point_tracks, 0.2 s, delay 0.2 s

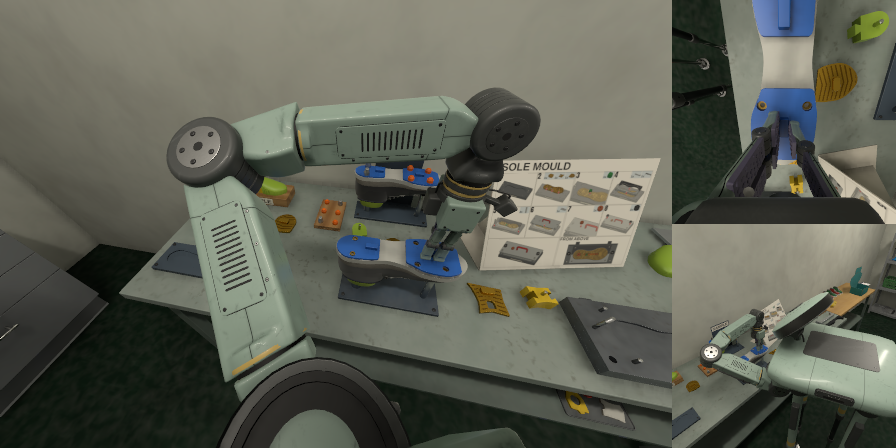R 196 51 451, 0 71 71, 19 -69 70, 11. Base. Head -12 45. Camera 1349, 0 -71 -71
0: (454.7, 202.0, 0.367)
1: (433.0, 254.3, 0.440)
2: (431.3, 242.4, 0.462)
base: (0.000, 0.000, 0.000)
head: (-0.208, 0.785)

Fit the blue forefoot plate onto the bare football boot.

0: (453.5, 204.4, 0.370)
1: (431.9, 253.7, 0.448)
2: (430.8, 245.9, 0.462)
head: (-0.211, 0.784)
